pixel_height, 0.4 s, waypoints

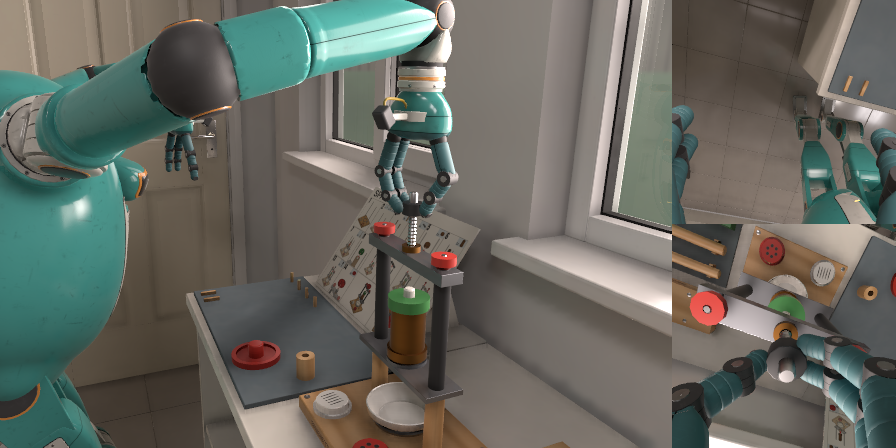R 107 168 720, -1 100 -1, -74 0 67, 19, tips 0 -19 145, 12 17 146, -12 18 147. L -375 234 1345, 0 100 0, 57 0 -82, 126, tips 0 75 145, 12 -74 147, -12 -74 147. Base. Camera 521, 0 27 96, 100 -1 0

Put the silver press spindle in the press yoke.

R413204351499599499485t500528486i500478490m500475489 L182169287 B500500500
